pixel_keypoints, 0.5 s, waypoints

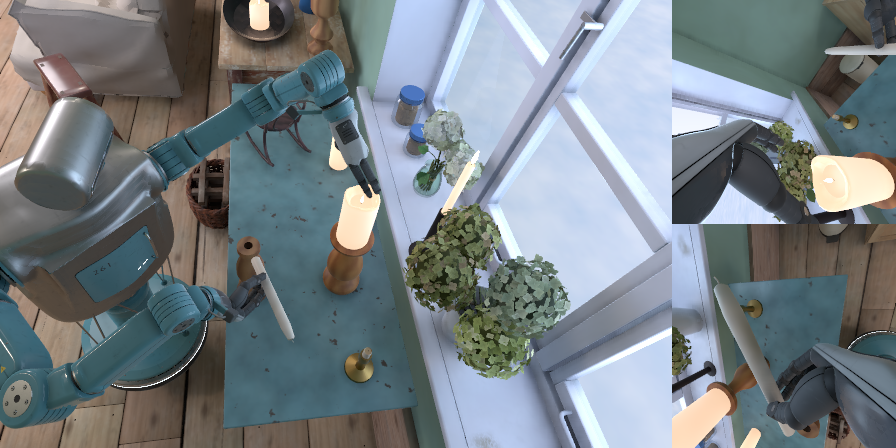R -163 130 897, 58 -52 63, -8 73 68, 13, tips 15 29 124, 22 59 126, 5 57 125. L 52 -113 893, 28 42 86, -38 -78 50, 96, tips 15 12 123, 21 -106 124, 4 -106 125. Camera 1898, 12 -58 -80

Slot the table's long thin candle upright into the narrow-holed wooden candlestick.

R397610499421544516424553503t503523492i498483493m500494497 L509372500t500501499i500500500m500500500
